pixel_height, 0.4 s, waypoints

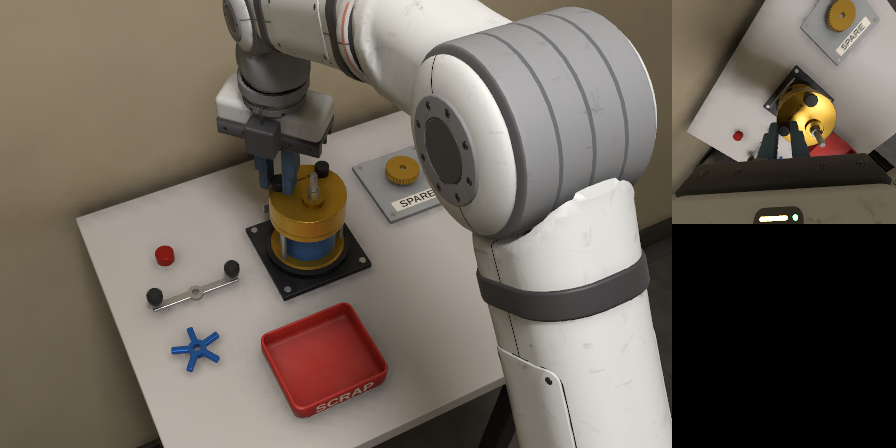R -45 643 596, 0 100 1, 95 0 -32, 16. Camera 763, 2 77 64, 100 -3 0

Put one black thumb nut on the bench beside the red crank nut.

R277177119499393500484
